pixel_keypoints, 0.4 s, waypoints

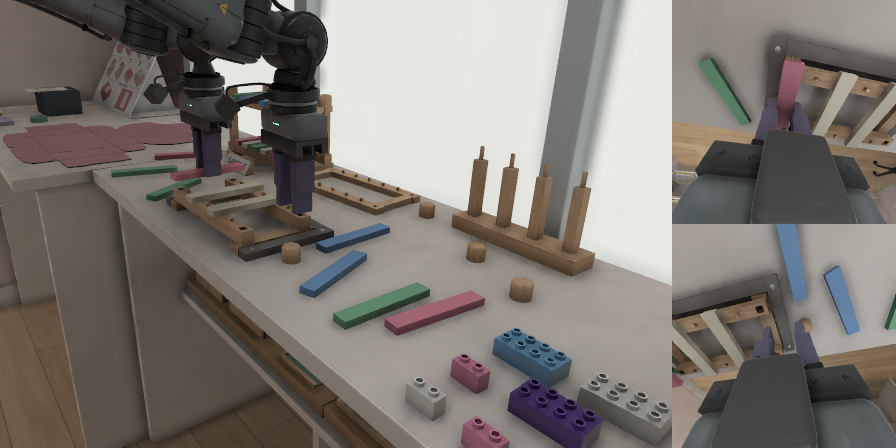R -58 -33 731, -2 93 36, 57 31 -76, 31. L -219 -98 907, -2 93 36, 62 30 -73, 21. Base. Camera 308, 2 -93 -36

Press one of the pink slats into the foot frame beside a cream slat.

R508355405494486414517505407 L375316468382427478376423462 B500500500
